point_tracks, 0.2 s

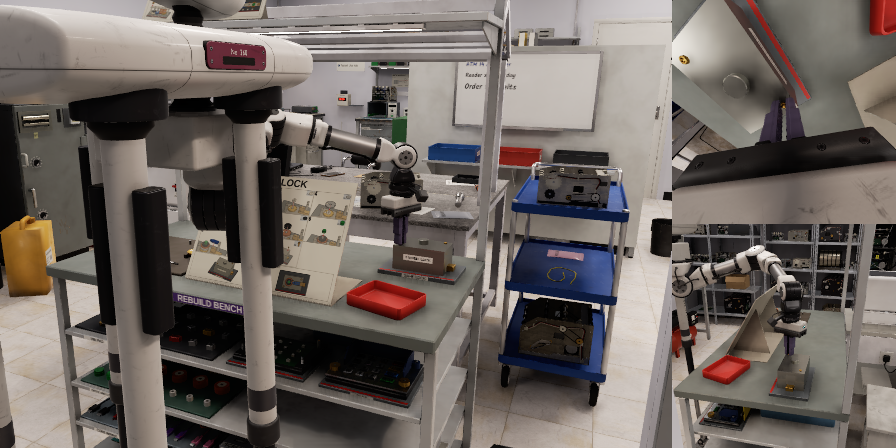R 172 40 1522, 0 97 25, -72 17 -67, 7. Base. Camera 514, 1 -97 -25
0: (400.6, 194.0, 1.492)
1: (402.6, 237.0, 1.531)
2: (395.9, 239.0, 1.513)
base: (0.000, 0.000, 0.000)

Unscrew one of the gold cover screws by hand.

0: (400.4, 194.7, 1.493)
1: (399.5, 237.7, 1.532)
2: (398.1, 239.7, 1.514)
